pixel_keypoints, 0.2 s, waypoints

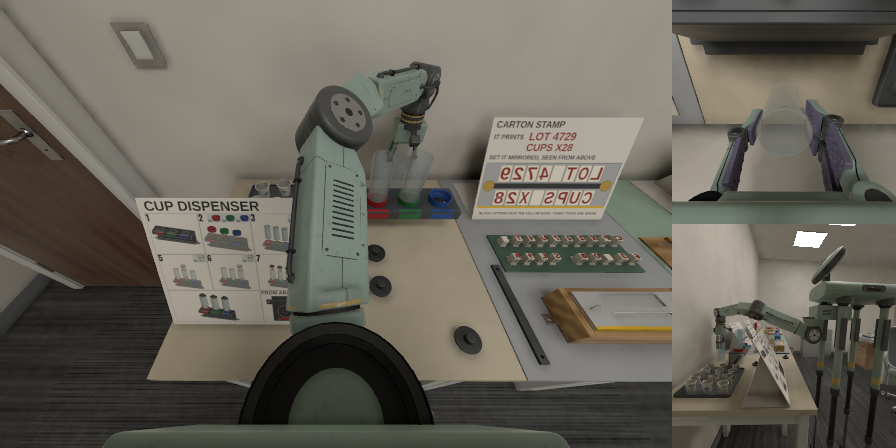R 208 -193 735, 0 64 77, -100 -1 0, 53. Base. Head 0 50. Camera 555, 0 -64 -77

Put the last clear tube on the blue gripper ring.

R575349465575404469555404469 B500500500
